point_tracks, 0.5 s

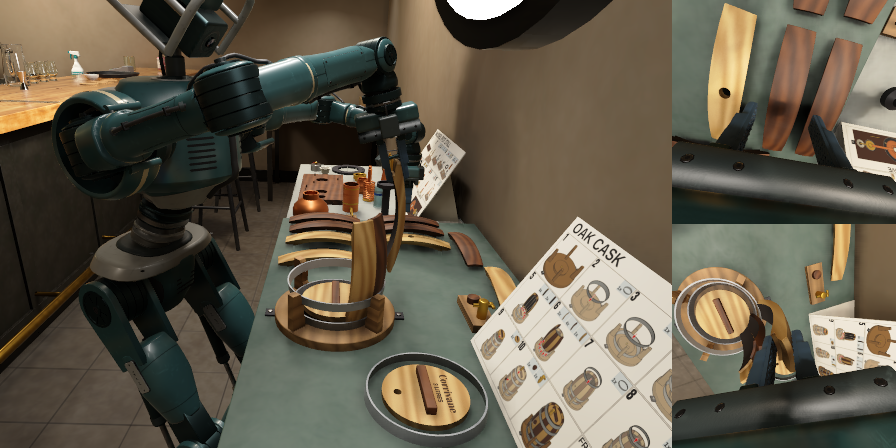R 114 -95 877, 23 91 35, 97 -22 -8, 20. L 200 -59 1370, -4 93 36, 0 -36 93, 63. Base. Camera 531, 4 -93 -36
0: (383.4, 108.4, 0.834)
1: (385.5, 174.6, 0.878)
2: (406.5, 169.8, 0.875)
10: (407.6, 162.7, 1.327)
11: (401.7, 198.5, 1.409)
12: (405.6, 207.6, 1.332)
base: (0.000, 0.000, 0.000)

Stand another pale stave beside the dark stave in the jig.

0: (367.9, 138.7, 0.848)
1: (375.9, 201.3, 0.891)
2: (386.3, 198.9, 0.890)
10: (412.2, 179.7, 1.345)
11: (406.1, 214.0, 1.427)
12: (410.3, 223.9, 1.350)
